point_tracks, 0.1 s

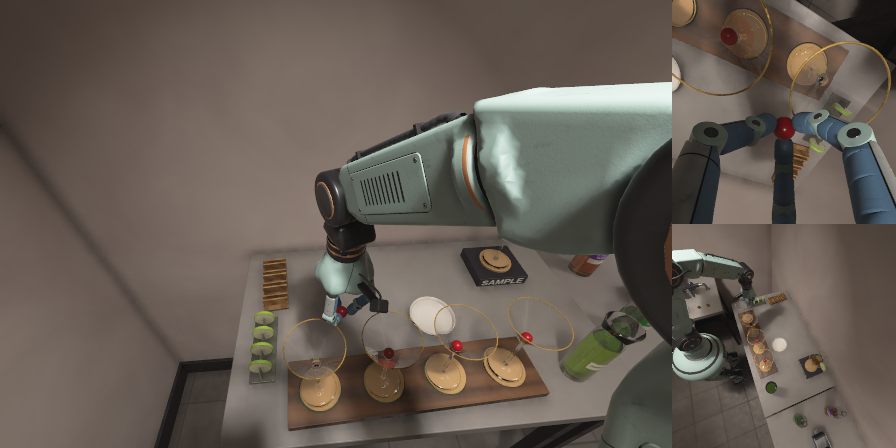R 11 155 559, -3 77 63, -100 -1 -4, 16, tips 0 -16 146, 15 8 146, -14 8 146. Base. Camera 751, 0 -75 -66
0: (344.0, 262.3, 0.483)
1: (350.7, 307.6, 0.559)
2: (330.8, 307.8, 0.558)
3: (0.000, -0.016, 0.146)
4: (0.015, 0.008, 0.146)
5: (-0.014, 0.008, 0.146)
base: (0.000, 0.000, 0.000)

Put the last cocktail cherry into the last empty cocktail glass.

0: (324.0, 282.7, 0.462)
1: (330.7, 325.0, 0.542)
2: (318.7, 325.7, 0.540)
3: (0.000, -0.012, 0.144)
4: (0.011, 0.005, 0.144)
5: (-0.010, 0.006, 0.145)
